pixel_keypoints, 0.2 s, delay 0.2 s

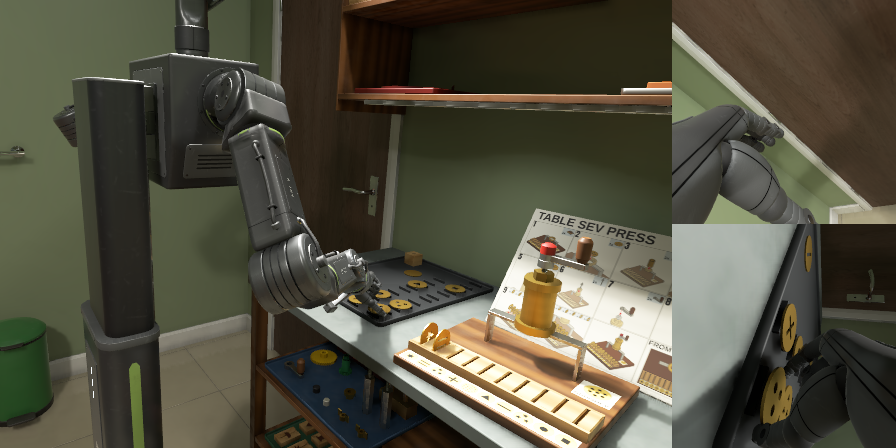R 100 197 1061, 65 69 33, -21 -26 94, 33, tips 13 8 104, 13 69 105, 5 37 55, -8 36 49, -18 34 44. L -466 -342 1528, 11 85 52, -46 51 -73, 81, tips 13 10 103, 18 -89 104, 3 -90 105, -11 -90 102, -24 -88 86. Base. Camera 1304, 6 -97 -24

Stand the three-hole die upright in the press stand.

R509563496544617503539607490t501512499i501489499m500500499r500501498l500501499 L354297500 B500500500
